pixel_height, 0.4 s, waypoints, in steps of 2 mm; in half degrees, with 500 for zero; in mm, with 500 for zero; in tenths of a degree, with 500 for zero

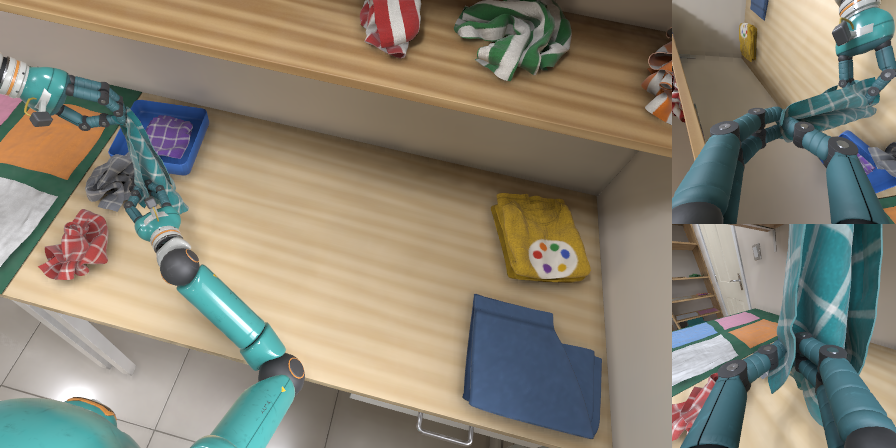R -376 848 609, -53 10 84, 85 1 53, 0, tips 0 -4 145, 12 2 147, -12 2 147. L -362 638 618, 74 65 17, -63 76 -14, 0, tips 0 6 142, 12 -9 145, -12 -8 145. Base. Camera 1842, 5 84 53, 100 -6 0

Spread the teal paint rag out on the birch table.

R141191497t500529480i500477486m500475485 L116116601t500478487i500519490m500520490 B500500500
